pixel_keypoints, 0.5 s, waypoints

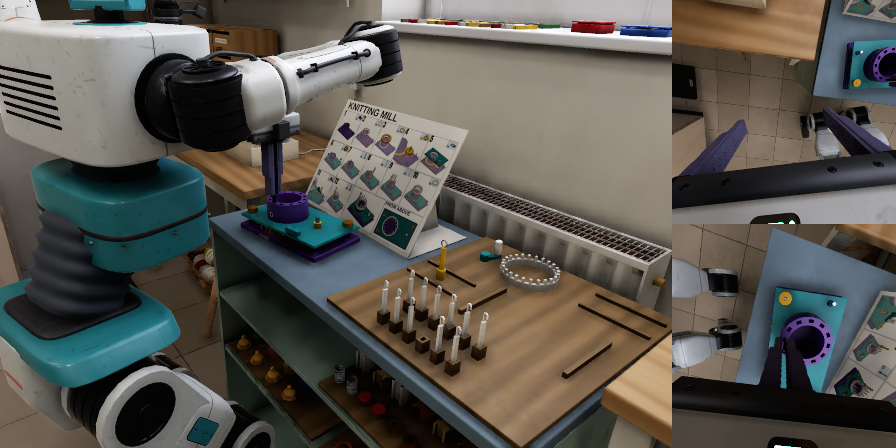R -142 -81 1139, -1 91 41, 69 -28 66, 7. L -392 -312 1236, -1 91 41, 79 26 -55, 128. Base. Camera 1236, 1 -91 -41

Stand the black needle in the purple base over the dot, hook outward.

R435378506430459501444451510 L335233500 B500500500
